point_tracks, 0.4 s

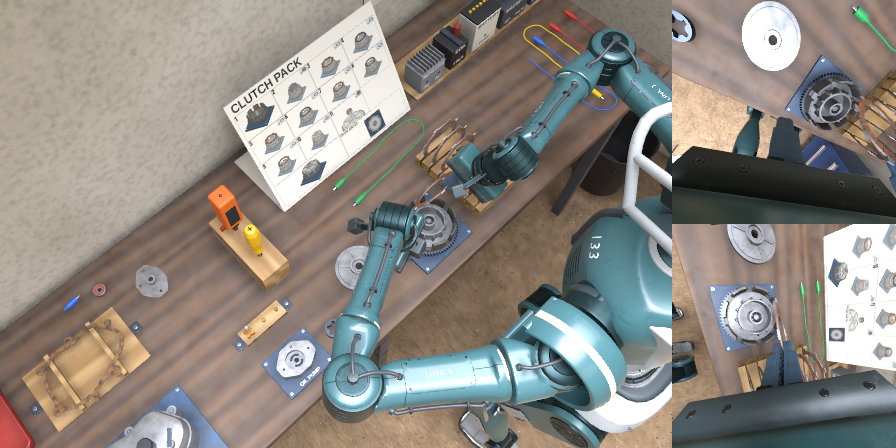R 233 -83 1302, -39 15 91, -68 -71 -18, 3. L 142 61 1277, 20 31 93, 46 -87 19, 0. Base. Camera 1328, -4 -43 -90
0: (483.7, 169.4, 1.194)
1: (451.9, 186.6, 1.304)
2: (444.7, 178.6, 1.300)
10: (399.0, 235.4, 1.166)
11: (407.4, 248.7, 1.279)
12: (403.0, 257.4, 1.275)
base: (0.000, 0.000, 0.000)

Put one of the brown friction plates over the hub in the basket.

0: (498.9, 199.0, 1.216)
1: (454.1, 203.1, 1.316)
2: (449.3, 196.5, 1.307)
10: (398.9, 235.5, 1.166)
11: (407.4, 248.7, 1.279)
12: (403.0, 257.5, 1.275)
